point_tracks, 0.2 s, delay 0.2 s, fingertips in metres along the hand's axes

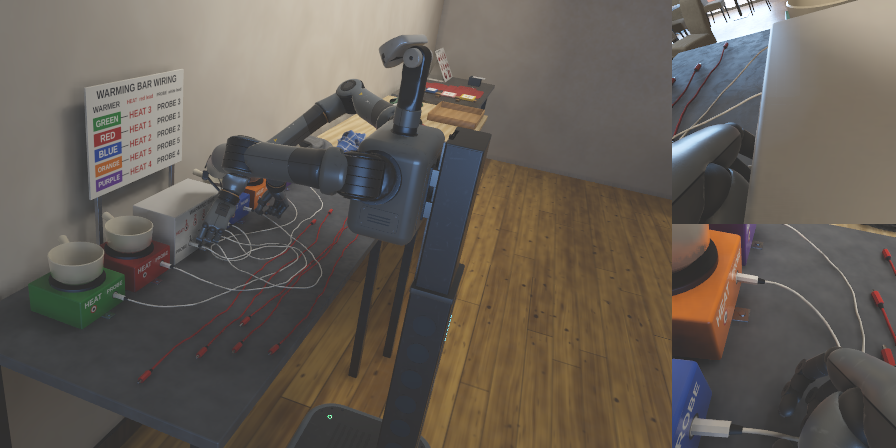R -245 -28 1924, -57 77 29, 56 10 82, 9, tips 17 28 107, 26 64 109, 6 44 75, -13 40 66. L -393 50 1692, -44 76 48, 3 -52 85, 0, tips 10 -36 106, 25 -56 110, 6 -45 63, -14 -43 56. Base. Camera 827, 13 -90 -41
0: (281.6, 186.6, 1.888)
1: (259.4, 214.1, 1.912)
2: (265.1, 215.1, 1.936)
3 thumb: (0.017, 0.028, 0.107)
4 index: (0.026, 0.064, 0.109)
5 middle: (0.006, 0.044, 0.075)
6 ring: (-0.013, 0.040, 0.066)
10: (215.9, 208.7, 1.634)
11: (203.0, 238.1, 1.700)
12: (201.4, 241.8, 1.683)
13 thumb: (0.010, -0.036, 0.106)
14 index: (0.025, -0.056, 0.110)
15 middle: (0.006, -0.045, 0.063)
16 ring: (-0.014, -0.043, 0.056)
base: (0.000, 0.000, 0.000)

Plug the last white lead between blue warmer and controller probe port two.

0: (281.2, 186.6, 1.889)
1: (259.0, 214.2, 1.912)
2: (264.7, 215.1, 1.936)
3 thumb: (0.017, 0.029, 0.107)
4 index: (0.025, 0.064, 0.109)
5 middle: (0.006, 0.044, 0.074)
10: (215.1, 209.4, 1.635)
11: (202.4, 238.5, 1.703)
12: (200.6, 242.9, 1.682)
13 thumb: (0.011, -0.033, 0.105)
14 index: (0.026, -0.061, 0.109)
